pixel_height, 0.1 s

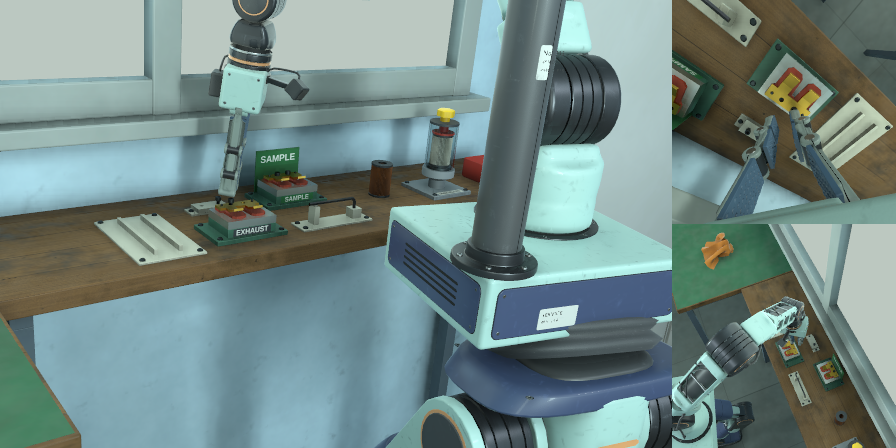R -134 377 1186, -12 99 3, -1 3 -100, 19. Camera 454, 3 35 94, 100 -8 0

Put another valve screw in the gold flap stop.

R223173074499550501500
